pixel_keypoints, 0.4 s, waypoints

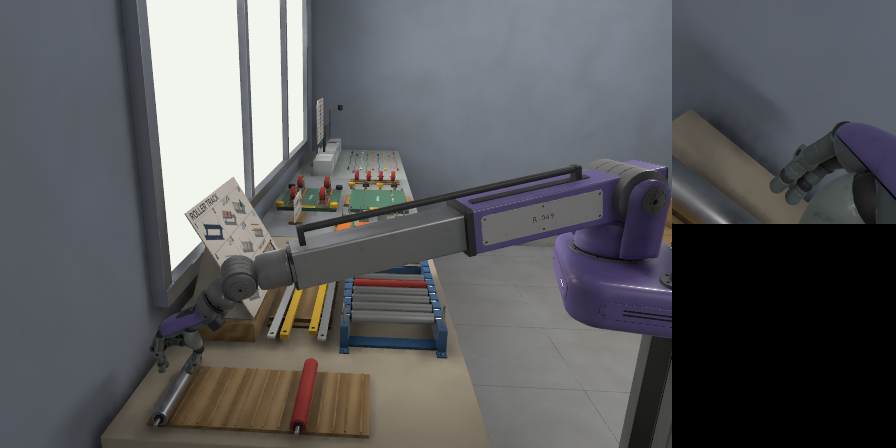R -316 282 997, -11 95 30, -99 -12 3, 36, tips 15 22 122, 24 73 123, 7 73 123, -8 31 78, -18 32 70. Base. Camera 633, 1 -96 -29

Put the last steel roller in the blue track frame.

R345651512358734511328727511t500502500i500499500m500500500r500500500l500500500 B500500500
